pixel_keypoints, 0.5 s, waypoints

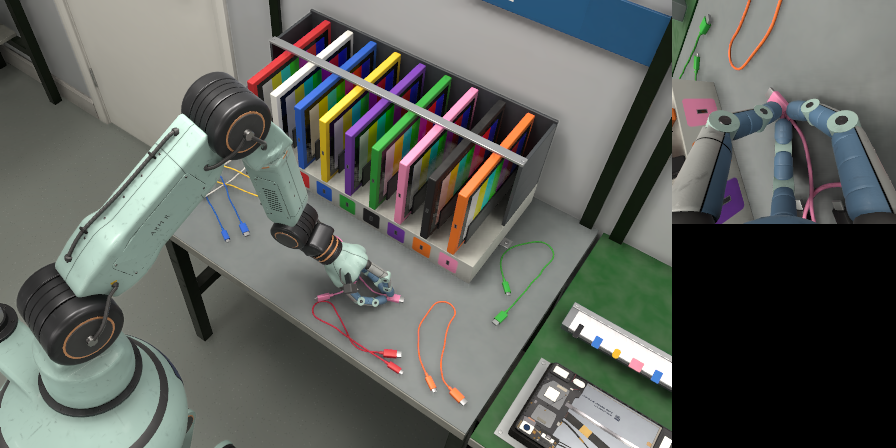R 99 142 1397, 71 56 42, -65 31 69, 8, tips 0 -11 147, 11 5 147, -11 5 147. Base. Camera 1205, -1 -62 -79

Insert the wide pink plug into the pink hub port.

R506555502550599504543603500t500512497i488493496m513494496 B500500500
